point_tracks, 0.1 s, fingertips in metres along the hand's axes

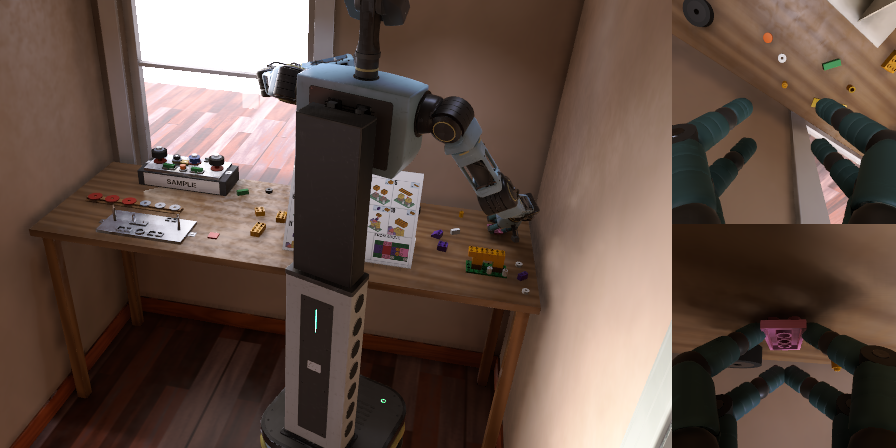R 564 7 2174, -17 29 94, -98 6 -20, 26, tips 19 -21 130, 19 21 130, -19 6 126, -19 -6 126. L 79 -344 2145, -5 86 50, -92 16 -37, 47, tips 19 31 131, 19 -32 131, -19 -31 131, -19 31 131. Base. Camera 1904, 5 -86 -50
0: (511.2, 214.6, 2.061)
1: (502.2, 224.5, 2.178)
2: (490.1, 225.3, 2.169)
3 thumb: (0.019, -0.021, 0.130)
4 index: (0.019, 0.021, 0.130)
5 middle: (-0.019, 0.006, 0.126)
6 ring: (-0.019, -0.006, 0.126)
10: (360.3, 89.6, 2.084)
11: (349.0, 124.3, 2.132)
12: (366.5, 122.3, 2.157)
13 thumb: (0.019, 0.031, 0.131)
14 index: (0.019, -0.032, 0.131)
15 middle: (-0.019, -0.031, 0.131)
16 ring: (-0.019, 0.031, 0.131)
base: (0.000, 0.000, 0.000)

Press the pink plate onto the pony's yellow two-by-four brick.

0: (512.2, 210.1, 2.052)
1: (501.2, 220.4, 2.168)
2: (493.0, 220.7, 2.162)
3 thumb: (0.019, -0.013, 0.128)
4 index: (0.019, 0.007, 0.126)
5 middle: (-0.019, 0.009, 0.127)
6 ring: (-0.019, -0.008, 0.127)
10: (360.2, 89.5, 2.084)
11: (348.9, 124.3, 2.132)
12: (366.5, 122.3, 2.157)
